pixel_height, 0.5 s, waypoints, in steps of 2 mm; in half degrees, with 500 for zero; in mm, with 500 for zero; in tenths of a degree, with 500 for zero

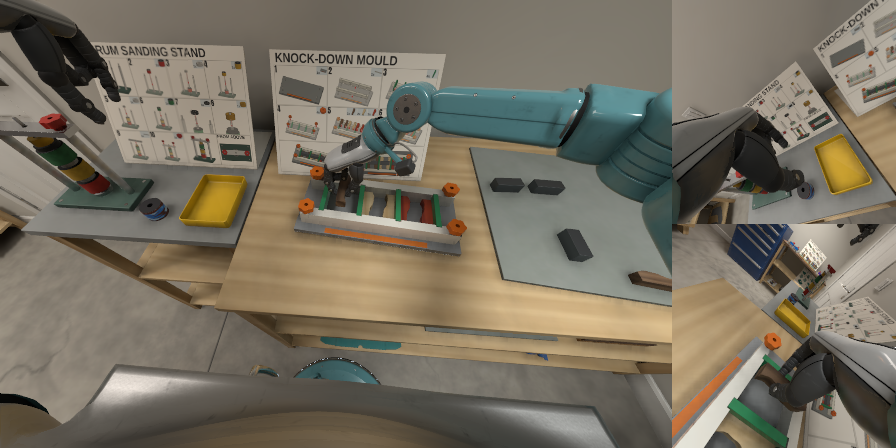R 14 379 352, -1 100 0, -99 -1 17, 4, tips 15 34 124, 15 62 125, 7 45 63. L -335 166 327, 0 100 1, 18 1 -98, 26, tips 15 -18 124, 15 -76 125, 6 -43 74. Base. Camera 1291, 0 82 57, 100 0 0

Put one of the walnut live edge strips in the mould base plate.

R341192453500500500496t501515495i502485495m500500500 L101101563500500500501t500500500i499500500m500500499 B500500500
